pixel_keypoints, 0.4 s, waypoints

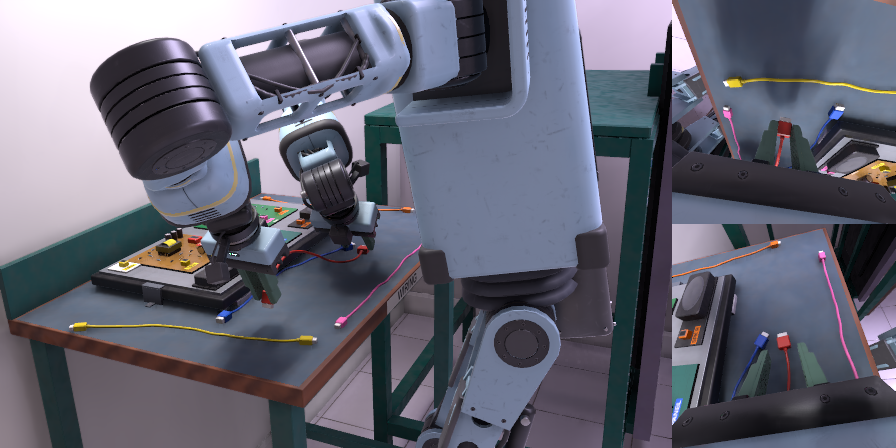R 41 33 1290, 26 46 85, 94 9 -33, 38. L -105 102 1034, 24 72 65, -88 -12 46, 18. Base. Camera 1307, -4 -94 -32

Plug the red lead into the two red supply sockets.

R508489516509531515538535515 L403515500424598496435601504
